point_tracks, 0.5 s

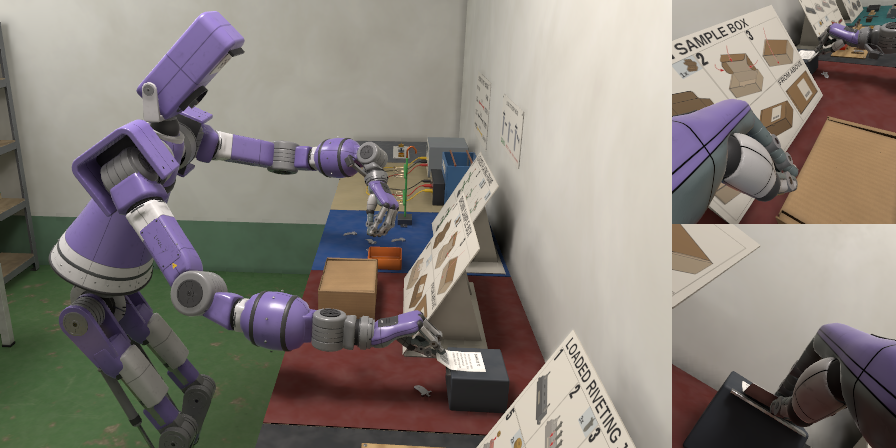R 203 252 1316, 76 63 15, 64 -71 -31, 0, tips 15 40 124, 17 50 125, 6 44 68, -10 40 61. L 97 18 1781, -32 95 4, -65 -25 72, 0, tips 15 -41 125, 21 -51 126, 4 -50 125, -12 -51 122. Base. Camera 1586, 0 -94 -33
0: (392.0, 313.1, 1.298)
1: (433.9, 353.1, 1.319)
2: (440.8, 346.6, 1.313)
3: (0.015, 0.040, 0.124)
4: (0.017, 0.050, 0.125)
5: (0.006, 0.044, 0.068)
6: (-0.010, 0.040, 0.061)
10: (385.6, 187.5, 1.777)
11: (368.6, 228.9, 1.789)
12: (373.7, 230.8, 1.774)
13: (0.015, -0.041, 0.125)
14: (0.021, -0.051, 0.126)
15: (0.004, -0.050, 0.125)
16: (-0.012, -0.051, 0.122)
base: (0.000, 0.000, 0.000)

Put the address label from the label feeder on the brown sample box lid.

0: (396.4, 294.4, 1.285)
1: (438.7, 335.1, 1.306)
2: (445.7, 328.5, 1.300)
3: (0.017, 0.057, 0.117)
4: (0.020, 0.034, 0.118)
5: (0.006, 0.044, 0.063)
6: (-0.010, 0.041, 0.057)
10: (385.5, 187.5, 1.777)
11: (368.5, 228.9, 1.788)
12: (373.6, 230.8, 1.774)
13: (0.016, -0.045, 0.123)
14: (0.021, -0.048, 0.125)
15: (0.004, -0.049, 0.125)
